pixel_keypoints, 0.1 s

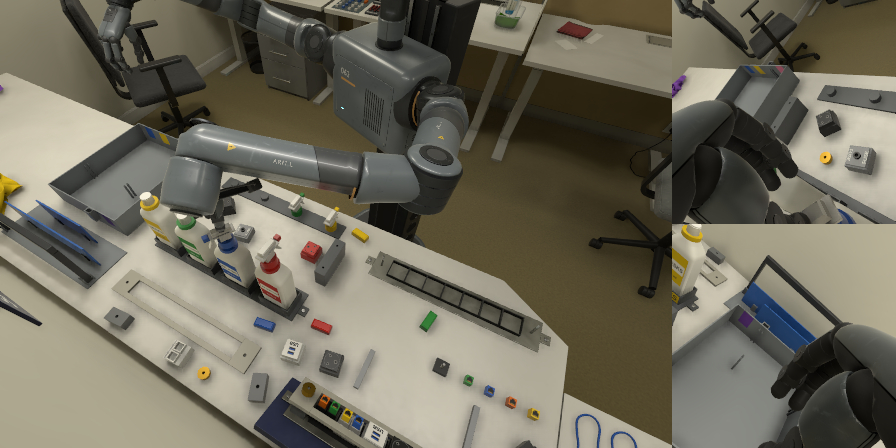R -585 -463 951, 1 60 80, -40 73 -55, 37, tips 16 20 124, 26 73 125, 6 74 125, -13 40 67. L -247 -11 681, -2 60 80, 51 69 -51, 29, tips 17 -24 123, 26 -70 125, 6 -69 124, -13 -40 67. Base. Camera 794, 0 -61 -79

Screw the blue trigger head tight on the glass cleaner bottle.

R273192499306252502288268497t500499500i500500500r500500500 L362434504386510500376481507t500509501i500500500m500500500r500500500 B500500500
